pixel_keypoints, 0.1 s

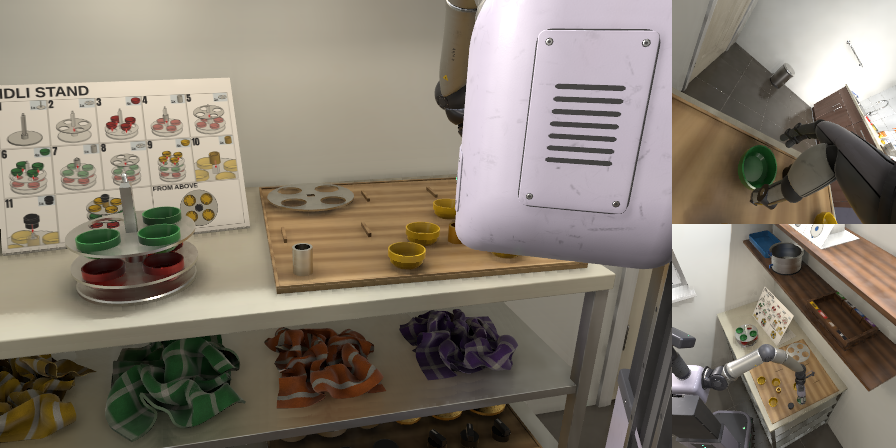R 313 -73 1075, 0 93 36, 98 8 -21, 69, tips 13 -2 104, 20 80 105, 6 80 106, -8 34 55. Base. Camera 384, 0 -94 -35

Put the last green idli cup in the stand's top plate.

R667354502634443502685448501t500500500i500500500m500500500r500500500 B500500500
